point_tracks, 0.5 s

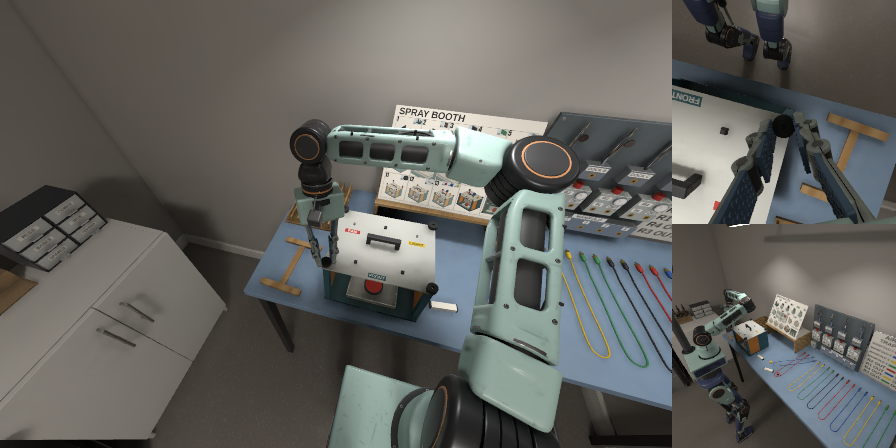R -26 80 602, 6 82 57, -97 19 -17, 23. Base. Head 15 49. Camera 727, 0 -66 -75
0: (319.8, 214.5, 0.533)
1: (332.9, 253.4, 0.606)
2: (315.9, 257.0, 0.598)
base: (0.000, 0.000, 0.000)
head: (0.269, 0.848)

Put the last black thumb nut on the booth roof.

0: (320.1, 215.1, 0.535)
1: (335.8, 253.1, 0.609)
2: (313.4, 258.0, 0.599)
